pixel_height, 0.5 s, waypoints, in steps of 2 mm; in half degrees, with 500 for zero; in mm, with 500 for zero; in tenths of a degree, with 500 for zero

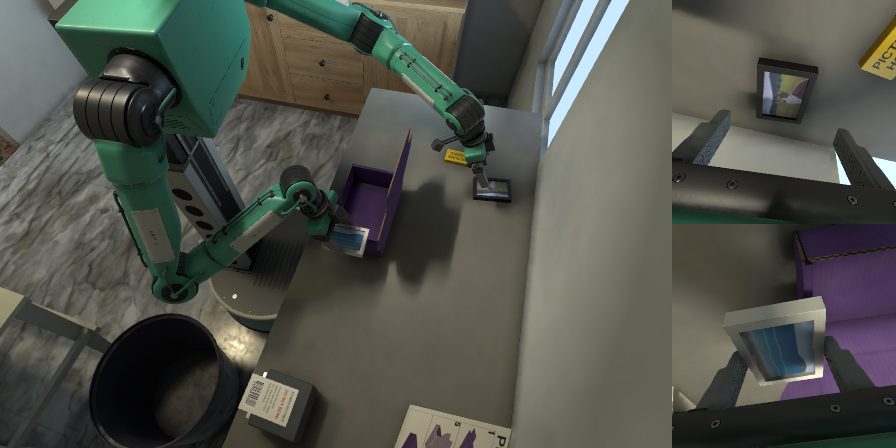R -55 866 486, 41 90 -12, 28 0 96, 76. L 341 890 700, 42 90 -8, 20 -1 98, 103. Base. Camera 1812, -7 85 52, 100 9 0

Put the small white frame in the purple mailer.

R356202468501506500494 L484166461 B500500500
